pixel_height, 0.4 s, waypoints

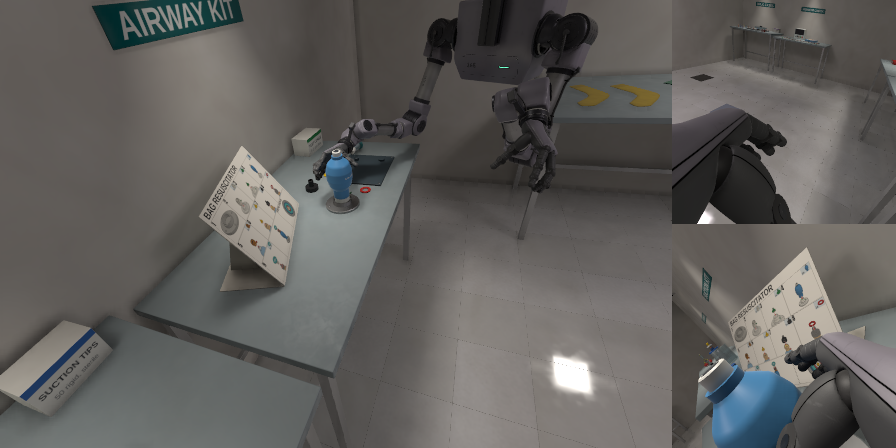R -63 513 1011, 15 25 -96, -99 -2 -16, 96, tips 14 -28 116, 27 115 120, 5 117 119, -17 117 115, -42 112 96. L 389 410 678, -62 74 -26, -39 0 92, 96, tips 15 12 123, 26 -105 124, 5 -106 125, -16 -106 122, -40 -102 103. Base. Camera 654, -7 60 80, 99 12 0

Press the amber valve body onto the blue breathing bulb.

R332157151506504500500t500503501i500504497m500500500r500500500l500499501 L513173243
